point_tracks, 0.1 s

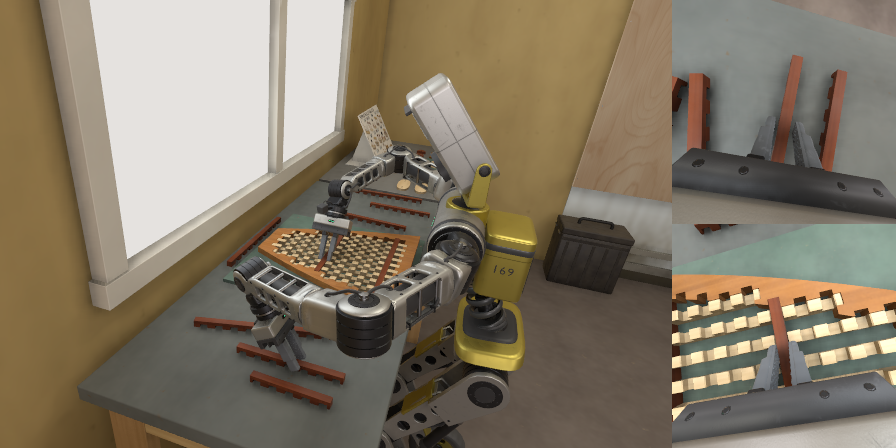R -32 98 1283, -22 97 -7, -95 -20 25, 15. L -83 287 901, 40 88 24, -31 38 -87, 25. Base. Camera 670, 8 -90 -42
0: (333.2, 216.7, 1.292)
1: (330.0, 256.6, 1.279)
2: (319.0, 254.1, 1.288)
10: (270.9, 311.4, 0.872)
11: (291.4, 365.7, 0.881)
12: (299.7, 351.6, 0.921)
base: (0.000, 0.000, 0.000)

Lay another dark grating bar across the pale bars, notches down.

0: (333.0, 217.4, 1.293)
1: (327.3, 256.8, 1.282)
2: (321.0, 255.3, 1.287)
10: (270.8, 311.2, 0.872)
11: (291.3, 365.6, 0.881)
12: (299.6, 351.5, 0.921)
